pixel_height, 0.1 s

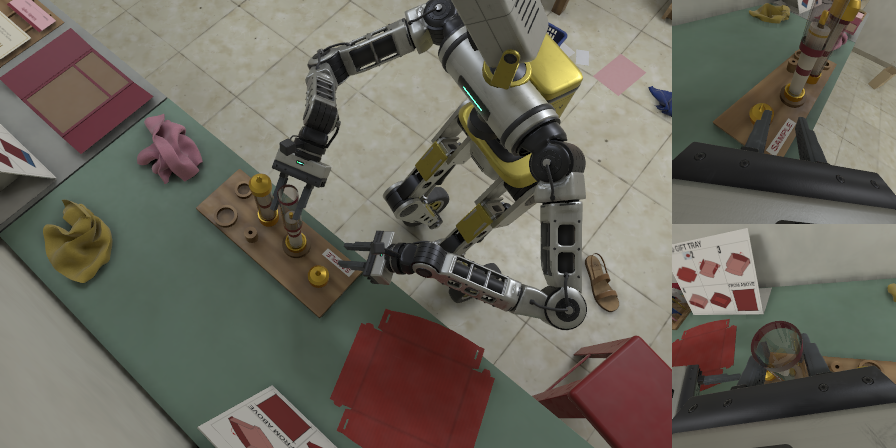R -111 1087 531, -36 54 -76, -90 0 43, 43. L 21 1218 477, -81 53 26, 30 0 95, 34. Camera 1333, 0 91 42, 100 0 0

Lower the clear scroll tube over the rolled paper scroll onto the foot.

R287217204500500500490
